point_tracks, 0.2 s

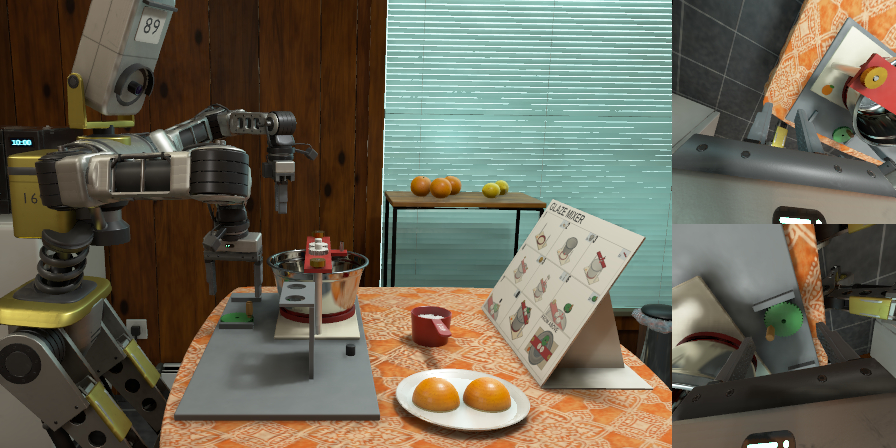R -210 137 1306, 0 95 32, -99 -3 9, 86. L -139 -41 1569, -1 98 19, 27 18 -94, 32. Base. Camera 1227, 1 -98 -19
0: (231.6, 234.5, 1.268)
1: (259.4, 289.4, 1.301)
2: (210.1, 287.3, 1.311)
10: (279.8, 158.9, 1.547)
11: (282.0, 208.3, 1.545)
12: (278.0, 205.0, 1.594)
base: (0.000, 0.000, 0.000)

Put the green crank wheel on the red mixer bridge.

0: (232.0, 243.4, 1.273)
1: (259.7, 298.2, 1.305)
2: (211.0, 295.4, 1.318)
10: (279.8, 159.1, 1.547)
11: (281.9, 208.4, 1.544)
12: (278.0, 205.2, 1.594)
